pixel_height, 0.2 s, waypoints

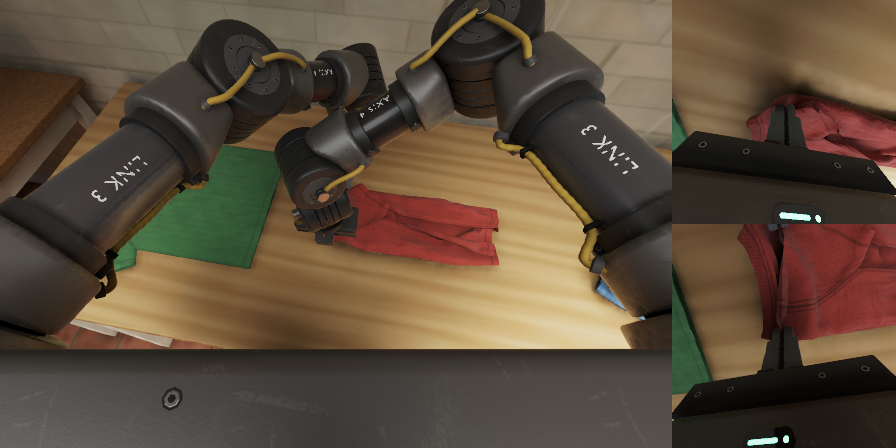R -13 595 324, 4 96 29, 99 0 -12, 4. L 25 598 454, 1 99 -16, 99 -3 -13, 2. Base. Head 0 60. Camera 645, 0 87 50, 100 0 0

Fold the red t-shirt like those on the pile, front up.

R336223082499494500501 L349173078500494500501 B500500500 E499500
